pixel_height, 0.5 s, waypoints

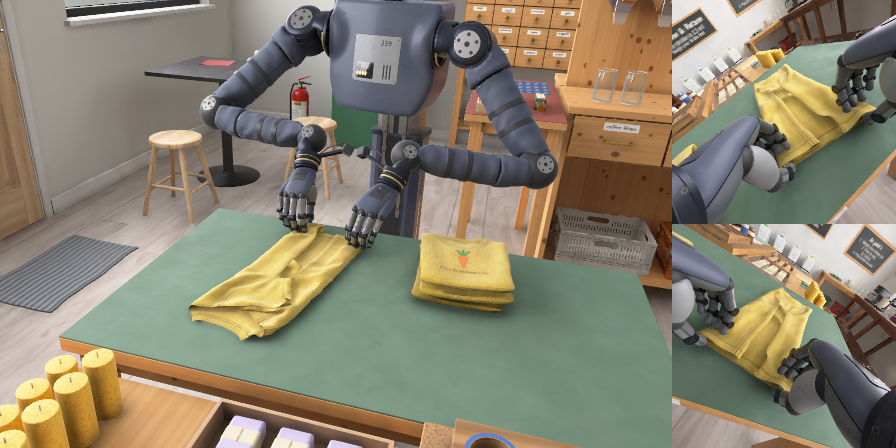R -53 566 1191, 9 98 -20, -37 -15 -92, 20, tips 16 31 123, 21 65 125, 4 67 125, -12 65 122, -28 67 109. L 68 565 1126, -21 98 -3, 53 14 83, 22, tips 15 -30 123, 21 -66 124, 4 -68 124, -13 -66 122, -27 -68 109. Base. Camera 583, 1 43 91, 100 -3 0

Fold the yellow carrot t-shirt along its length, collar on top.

R304225018495500503480t503531487i499480494m501488497r500495500l500495500 L355239018495500503478t503468487i499519494m500512497r500504500l500505500 B500500500
